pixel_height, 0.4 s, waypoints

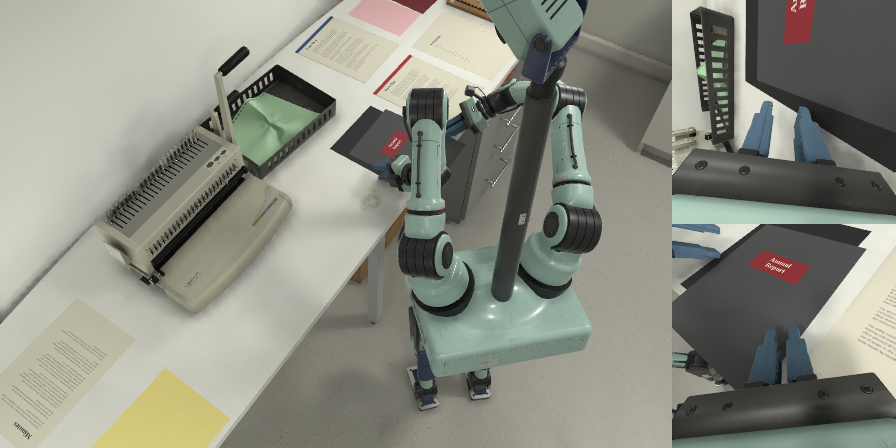R 274 1566 1395, -82 56 -14, -18 -1 98, 13. L 76 1558 1245, -60 56 57, 41 83 -38, 28. Camera 1585, -3 83 56, 100 4 0

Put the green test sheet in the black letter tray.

R449131027499499498500 L381168036498500500502
